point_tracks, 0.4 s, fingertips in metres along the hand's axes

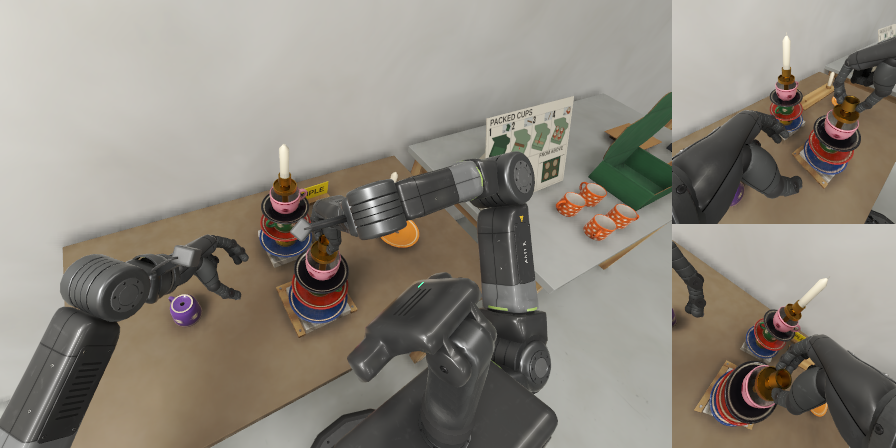R -20 35 653, -10 65 76, -40 -72 57, 23, tips 14 28 124, 23 66 125, 7 65 125, -10 40 62, -21 40 57. L -181 93 600, 49 52 70, 9 77 -64, 60, tips 15 -9 124, 24 -84 126, 7 -84 125, -10 -41 66, -21 -39 59. Base. Camera 786, 10 -64 -76
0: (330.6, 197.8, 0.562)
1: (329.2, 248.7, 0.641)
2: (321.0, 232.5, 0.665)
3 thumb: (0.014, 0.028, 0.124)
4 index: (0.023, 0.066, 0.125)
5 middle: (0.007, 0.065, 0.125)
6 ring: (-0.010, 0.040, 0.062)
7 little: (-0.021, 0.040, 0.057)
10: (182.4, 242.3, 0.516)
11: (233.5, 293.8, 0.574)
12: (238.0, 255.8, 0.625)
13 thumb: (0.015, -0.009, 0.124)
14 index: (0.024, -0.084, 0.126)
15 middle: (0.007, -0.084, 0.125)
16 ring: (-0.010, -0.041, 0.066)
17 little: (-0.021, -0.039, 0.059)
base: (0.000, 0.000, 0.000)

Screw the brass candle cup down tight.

0: (329.8, 197.4, 0.563)
1: (321.5, 245.0, 0.645)
2: (327.6, 235.2, 0.662)
3 thumb: (0.017, 0.039, 0.121)
4 index: (0.023, 0.062, 0.124)
5 middle: (0.006, 0.060, 0.124)
6 ring: (-0.010, 0.040, 0.058)
7 little: (-0.021, 0.040, 0.054)
10: (182.3, 242.7, 0.516)
11: (233.2, 294.2, 0.575)
12: (237.8, 256.2, 0.625)
17 little: (-0.021, -0.038, 0.059)
